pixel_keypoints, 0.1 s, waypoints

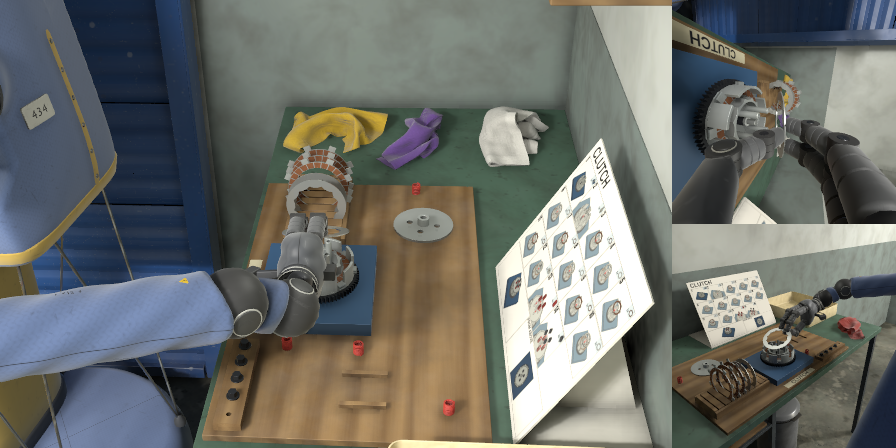R -38 24 1502, 8 -33 94, -2 -94 -33, 0, tips 0 -10 176, 15 8 178, -15 9 177. Base. Camera 1805, -3 -83 -56

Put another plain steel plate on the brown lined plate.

R467579504475540502475522502t500518491i500485493m500487494 B500500500
